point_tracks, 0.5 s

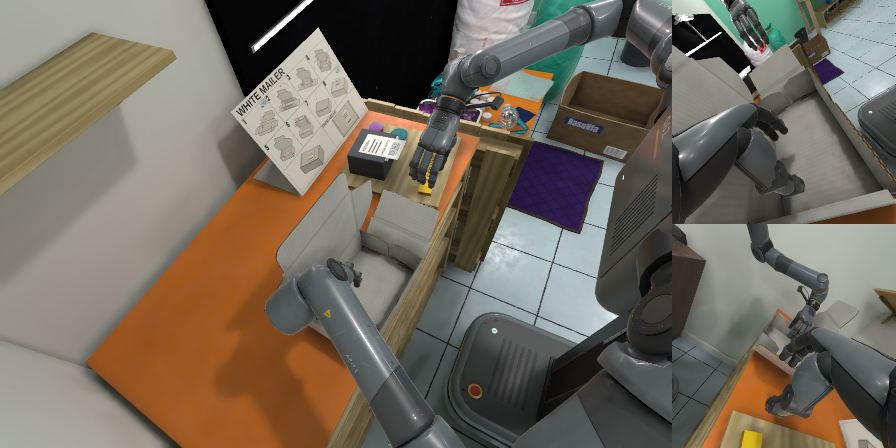R 233 -121 828, 0 73 68, -57 56 -60, 60, tips 17 9 123, 27 85 125, 6 85 124, -16 85 121. L 19 161 754, 15 56 81, -40 78 -47, 70, tips 17 -3 124, 28 -90 124, 6 -90 124, -16 -90 121. Camera 1641, -14 -57 -81
0: (444.3, 124.8, 0.746)
1: (440.1, 164.0, 0.852)
2: (426.5, 179.8, 0.804)
3: (0.017, 0.009, 0.123)
4: (0.027, 0.085, 0.125)
5: (0.006, 0.085, 0.124)
6: (-0.016, 0.085, 0.121)
10: (335.8, 272.6, 0.657)
11: (335.4, 316.6, 0.733)
12: (351.7, 279.5, 0.775)
13: (0.017, -0.003, 0.124)
14: (0.028, -0.090, 0.124)
15: (0.006, -0.090, 0.124)
16: (-0.016, -0.090, 0.121)

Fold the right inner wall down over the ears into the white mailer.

0: (441.8, 142.4, 0.795)
1: (435.4, 182.1, 0.893)
2: (423.1, 194.4, 0.838)
6: (-0.016, 0.086, 0.121)
10: (338.1, 289.2, 0.703)
11: (337.2, 328.7, 0.780)
12: (352.5, 293.1, 0.823)
13: (0.016, -0.004, 0.124)
14: (0.027, -0.089, 0.124)
15: (0.006, -0.091, 0.124)
16: (-0.016, -0.091, 0.121)
